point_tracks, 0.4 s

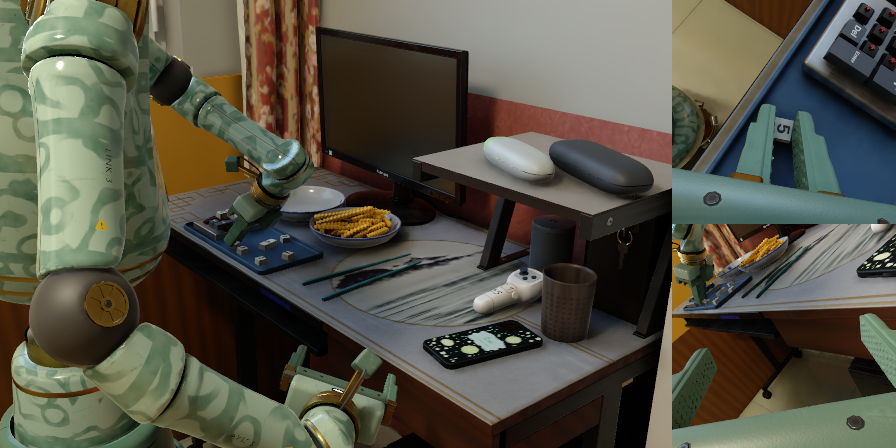R 12 189 1018, 14 -25 96, 95 30 -5, 110. L -195 26 1522, -53 63 57, 51 -29 81, 15. Base. Camera 579, -1 -94 -35
0: (330.9, 414.1, 0.903)
1: (296.3, 353.5, 1.022)
2: (391.9, 385.0, 1.015)
10: (263.8, 196.0, 1.454)
11: (239.6, 233.5, 1.536)
12: (228.4, 239.0, 1.508)
base: (0.000, 0.000, 0.000)

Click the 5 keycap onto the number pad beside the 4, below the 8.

0: (330.8, 413.9, 0.903)
1: (296.1, 353.3, 1.022)
2: (391.8, 384.8, 1.015)
10: (256.0, 172.6, 1.461)
11: (234.5, 211.0, 1.545)
12: (227.0, 213.6, 1.530)
base: (0.000, 0.000, -0.001)
